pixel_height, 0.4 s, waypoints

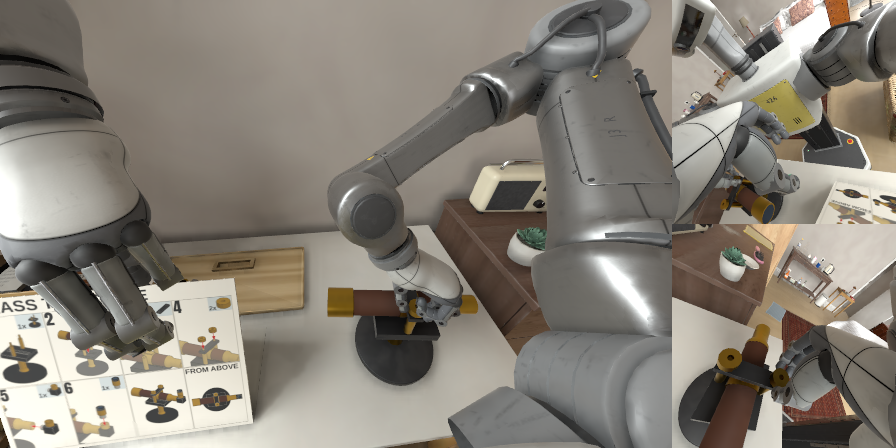R 142 358 210, 0 100 0, 97 0 -24, 24, tips 15 31 134, 26 72 136, 7 69 135, -11 44 71. L -179 183 113, 0 100 0, -66 0 75, 59, tips 12 -14 134, 26 -89 135, 7 -89 135, -11 -44 72. Base. Head -21 39. Camera 586, 0 63 78, 100 0 0

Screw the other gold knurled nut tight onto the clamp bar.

R417307228500500500483t501513496i499493498m500493497r500500498 L140300402500500500501t500500500i500500500m500500500r501500500 B500500501 E504501
